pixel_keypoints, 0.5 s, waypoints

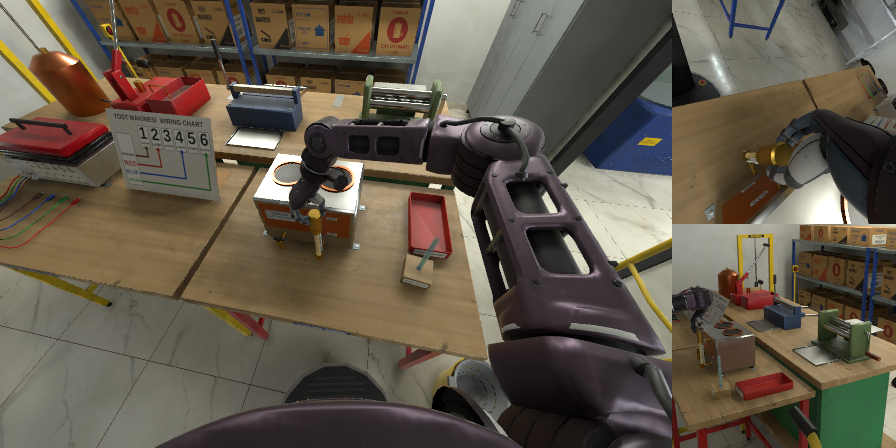R -54 -20 552, 28 52 80, -92 39 8, 28, tips 13 19 104, 20 60 105, 5 61 105, -8 35 47, -18 35 43. Base. Camera 652, 0 -61 -79

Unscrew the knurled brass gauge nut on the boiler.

R471452464478478514476496486t498513497i499494499m500494498r500501499l500500500 B500500500
